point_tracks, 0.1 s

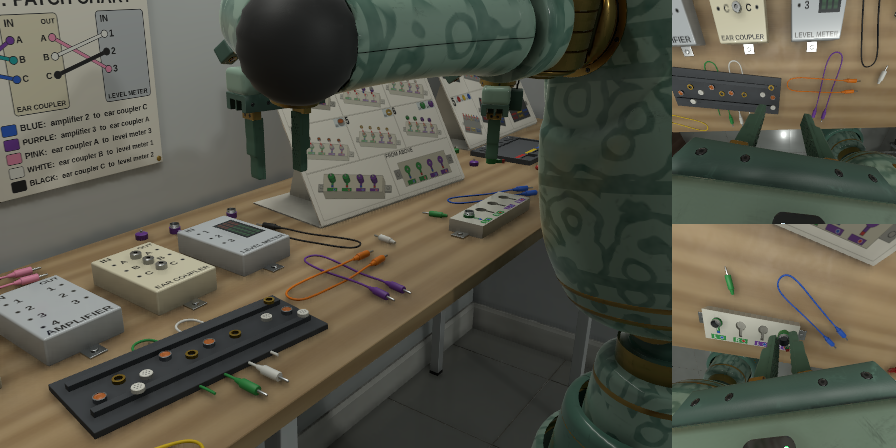R 286 -135 1205, 0 94 34, 26 -33 91, 16. L -70 -74 815, 1 94 34, 81 -21 55, 50. Base. Camera 405, 0 -94 -35
0: (496.6, 83.5, 1.164)
1: (490.7, 151.9, 1.189)
2: (491.5, 147.4, 1.221)
10: (274.4, 65.1, 0.775)
11: (301.9, 159.5, 0.835)
12: (254.0, 168.4, 0.796)
base: (0.000, 0.000, 0.000)

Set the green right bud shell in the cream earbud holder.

0: (491.9, 93.0, 1.122)
1: (484.0, 163.2, 1.150)
2: (488.6, 159.5, 1.175)
10: (274.5, 65.0, 0.775)
11: (302.0, 159.4, 0.835)
12: (254.2, 168.3, 0.796)
